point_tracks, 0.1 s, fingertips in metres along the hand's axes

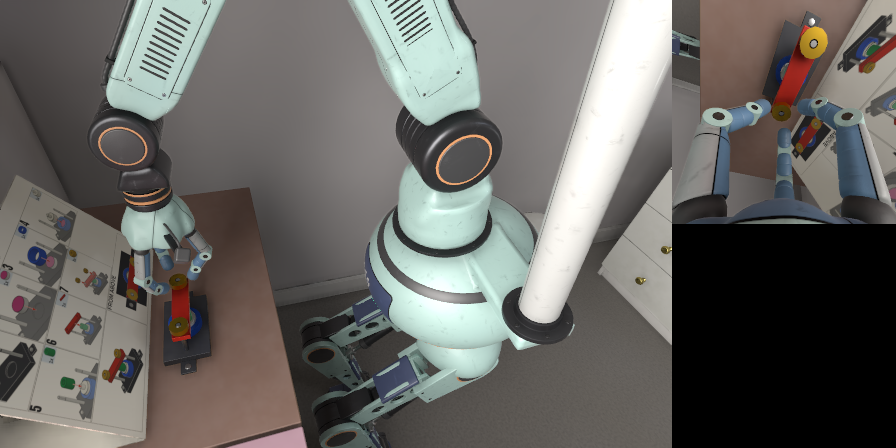R -255 78 646, -5 75 66, -99 6 -14, 37, tips 0 -26 147, 23 13 147, -23 14 147. Base. Camera 610, 5 -74 -67
0: (154.7, 214.5, 0.566)
1: (192.0, 271.0, 0.650)
2: (154.2, 273.7, 0.642)
3 thumb: (0.000, -0.026, 0.147)
4 index: (0.023, 0.013, 0.147)
5 middle: (-0.023, 0.014, 0.147)
base: (0.000, 0.000, 0.000)

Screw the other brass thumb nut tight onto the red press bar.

0: (158.5, 219.1, 0.582)
1: (193.9, 270.1, 0.672)
2: (157.1, 279.4, 0.653)
4 index: (0.022, 0.012, 0.146)
